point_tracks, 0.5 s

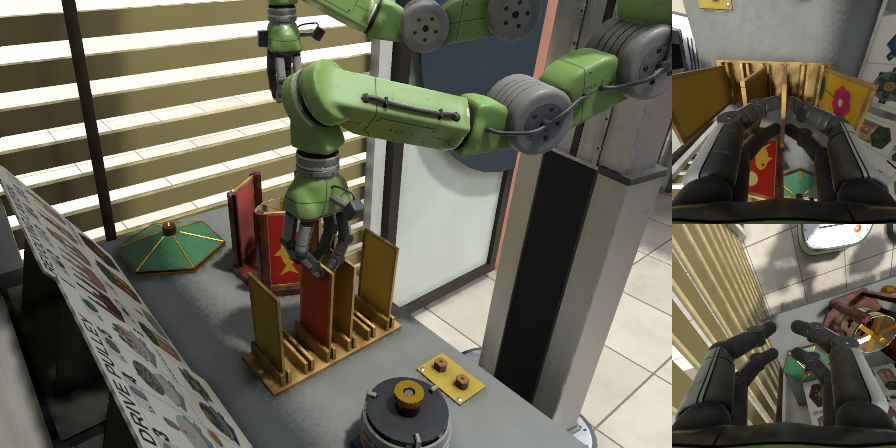R -112 -288 1150, -1 87 49, 35 46 -81, 15, tips 18 -16 147, 18 16 147, -18 16 147, -18 -15 147. L -30 58 786, -3 88 48, -79 27 -55, 2, tips 18 8 147, 18 -10 147, -18 -10 147, -18 8 147. Base. Camera 610, 1 -87 -50
0: (282.0, 35.6, 1.091)
1: (282.1, 90.5, 1.165)
2: (286.6, 94.7, 1.136)
3: (0.018, -0.016, 0.147)
4: (0.018, 0.016, 0.147)
5: (-0.018, 0.016, 0.147)
6: (-0.018, -0.015, 0.147)
10: (316.4, 189.4, 0.729)
11: (309.5, 263.9, 0.780)
12: (321.2, 259.4, 0.792)
13: (0.018, 0.008, 0.147)
14: (0.018, -0.010, 0.147)
15: (-0.018, -0.010, 0.147)
16: (-0.018, 0.008, 0.147)
base: (0.000, 0.000, 0.000)

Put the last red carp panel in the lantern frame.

0: (282.0, 35.6, 1.091)
1: (282.2, 90.5, 1.164)
2: (286.5, 94.6, 1.136)
4: (0.018, 0.015, 0.147)
5: (-0.018, 0.017, 0.146)
10: (317.2, 135.7, 0.691)
11: (310.2, 217.7, 0.742)
12: (321.4, 214.0, 0.754)
13: (0.018, -0.015, 0.133)
14: (0.018, 0.023, 0.127)
15: (-0.018, 0.022, 0.127)
16: (-0.018, -0.023, 0.127)
